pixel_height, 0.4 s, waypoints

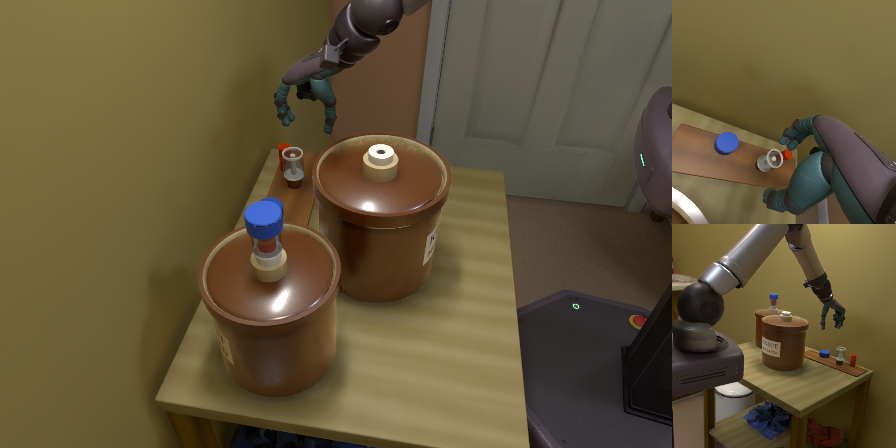R -51 485 792, 1 100 0, -91 1 42, 62, tips 15 8 124, 24 85 125, 6 85 125, -10 40 66, -22 39 59. Base. Camera 670, 0 68 74, 100 0 0

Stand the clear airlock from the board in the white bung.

R290142107500500501500t500501500i500500500m500500500r500500500l500500500 B500500500
